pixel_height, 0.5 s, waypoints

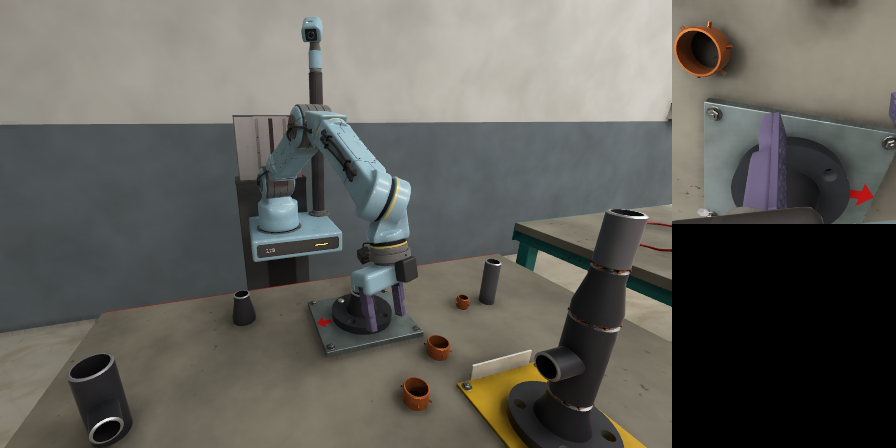R 106 309 450, 15 97 -21, -79 -1 -62, 58. Base. Camera 406, 0 32 95, 100 0 0

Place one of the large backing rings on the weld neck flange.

R423354060483500487500 B500500500
